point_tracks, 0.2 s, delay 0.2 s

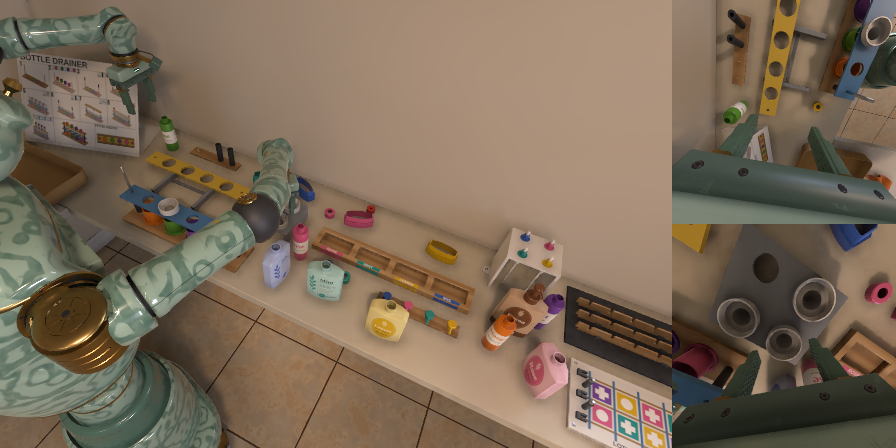R -168 -34 1101, -7 67 74, 94 -20 28, 68. L -562 -349 1092, -8 66 74, -43 65 -63, 70. Base. Camera 902, 8 -67 -74
0: (275.8, 180.5, 1.012)
1: (262.7, 214.4, 1.089)
2: (292.1, 208.6, 1.113)
10: (126.9, 61.8, 1.003)
11: (128.8, 109.7, 1.064)
12: (152.2, 95.6, 1.120)
base: (0.000, 0.000, 0.000)

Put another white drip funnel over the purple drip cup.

0: (276.2, 188.3, 1.034)
1: (263.3, 221.0, 1.110)
2: (292.2, 215.1, 1.135)
10: (126.9, 61.7, 1.003)
11: (128.8, 109.7, 1.064)
12: (152.2, 95.6, 1.120)
